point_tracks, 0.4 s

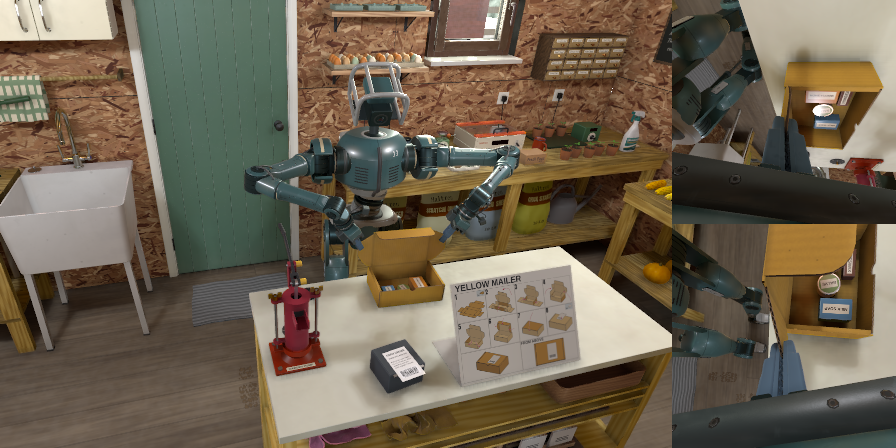R 84 79 1694, 42 63 65, 48 45 -75, 2. L 398 54 1761, -52 72 46, -7 50 -86, 2. Base. Camera 1090, 3 -87 -50
0: (344.8, 223.8, 1.617)
1: (356.8, 243.5, 1.703)
2: (360.0, 246.5, 1.686)
10: (462.5, 214.0, 1.706)
11: (442.1, 239.0, 1.751)
12: (441.4, 235.9, 1.770)
base: (0.000, 0.000, 0.000)

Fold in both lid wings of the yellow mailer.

0: (360.2, 231.0, 1.579)
1: (362.9, 247.9, 1.681)
2: (368.2, 249.4, 1.673)
10: (459.4, 222.0, 1.651)
11: (438.6, 242.2, 1.729)
12: (441.3, 240.0, 1.742)
